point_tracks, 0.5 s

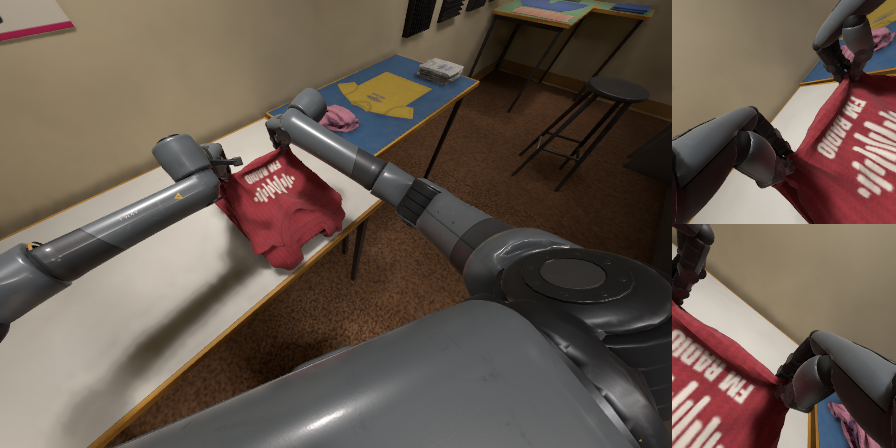R -181 -246 721, -15 45 88, -71 -67 22, 1, tips 15 34 123, 24 50 125, 6 52 126, -13 48 121. L -314 -142 638, -6 40 91, 29 88 -37, 0, tips 18 -35 123, 24 -50 125, 6 -48 125, -13 -48 121. Base. Head -20 55. Camera 611, 0 -57 -82
0: (275.8, 113.8, 0.615)
1: (281.0, 148.5, 0.719)
2: (276.8, 144.7, 0.723)
3: (0.015, 0.034, 0.123)
4: (0.024, 0.050, 0.125)
5: (0.006, 0.052, 0.126)
6: (-0.013, 0.048, 0.121)
10: (205.0, 142.2, 0.529)
11: (225.2, 175.9, 0.635)
12: (224.4, 170.3, 0.642)
13: (0.018, -0.035, 0.123)
14: (0.024, -0.050, 0.125)
15: (0.006, -0.048, 0.125)
16: (-0.013, -0.048, 0.121)
base: (0.000, 0.000, 0.000)
head: (-0.352, 0.960)

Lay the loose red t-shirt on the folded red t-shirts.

0: (270.4, 122.3, 0.660)
1: (276.3, 153.9, 0.763)
2: (272.4, 150.4, 0.768)
3: (0.022, 0.066, 0.108)
4: (0.022, 0.029, 0.114)
5: (0.006, 0.038, 0.119)
10: (205.0, 150.2, 0.575)
11: (223.8, 180.4, 0.681)
12: (223.1, 175.2, 0.688)
13: (0.021, -0.065, 0.109)
14: (0.022, -0.029, 0.114)
15: (0.006, -0.038, 0.119)
